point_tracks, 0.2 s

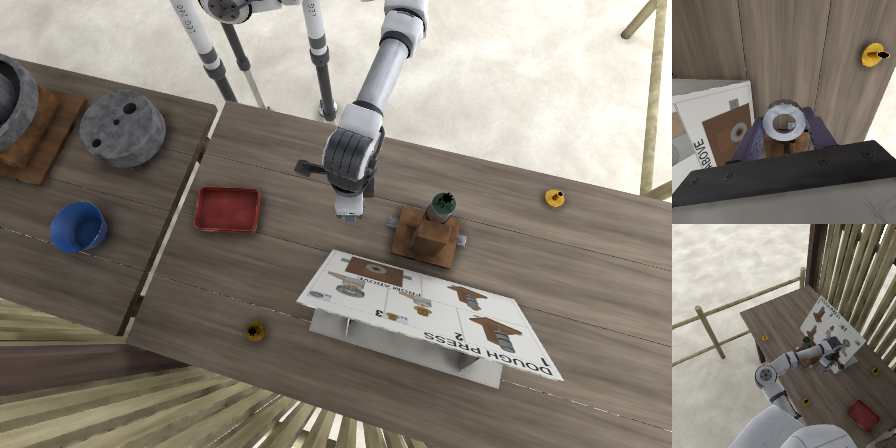R 31 -43 803, 6 28 96, 3 -96 27, 53. Base. Camera 901, -6 -28 -96
0: (348.6, 180.2, 0.688)
1: (349.6, 219.3, 0.793)
2: (350.4, 185.9, 0.813)
base: (0.000, 0.000, 0.000)

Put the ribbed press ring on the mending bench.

0: (346.3, 185.6, 0.717)
1: (345.0, 220.3, 0.823)
2: (350.6, 192.7, 0.840)
